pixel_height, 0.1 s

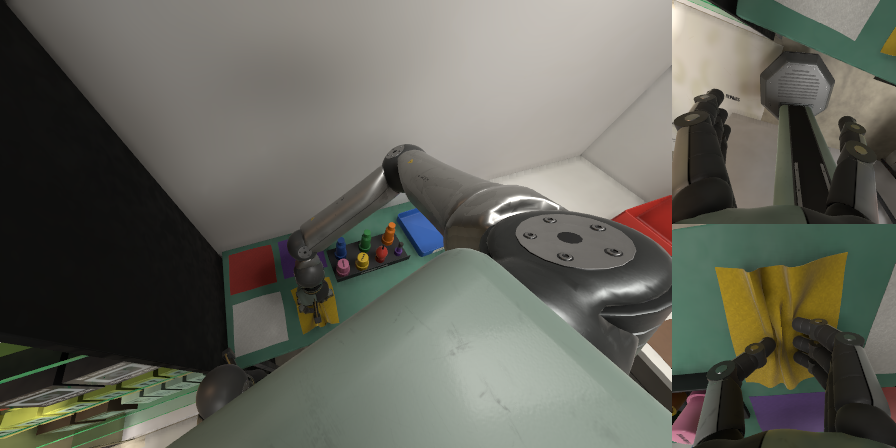R -70 789 247, -1 100 0, -96 -1 -28, 19, tips 0 -19 144, 23 18 146, 0 18 146, -23 18 146. L -183 704 3, 0 100 0, 83 0 55, 126, tips 0 76 145, 23 -74 147, 0 -74 147, -23 -74 147. Base. Camera 806, 0 82 58, 100 0 0

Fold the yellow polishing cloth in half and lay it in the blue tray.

R315301016500500500515t500491501i500508501m500508501r500508501 L260392102500500500500 B500500500
